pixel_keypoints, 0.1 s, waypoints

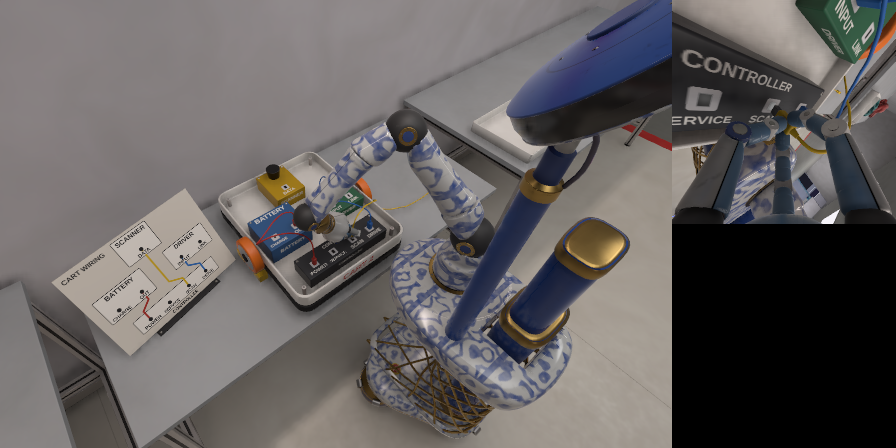R 44 26 1182, 47 17 86, 61 -77 -18, 7, tips 0 -5 144, 13 6 146, -14 6 146. Base. Camera 1824, 1 -64 -76

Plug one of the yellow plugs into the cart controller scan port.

R496505508511518507515511508t500503498i473495484m525494485 B500501500
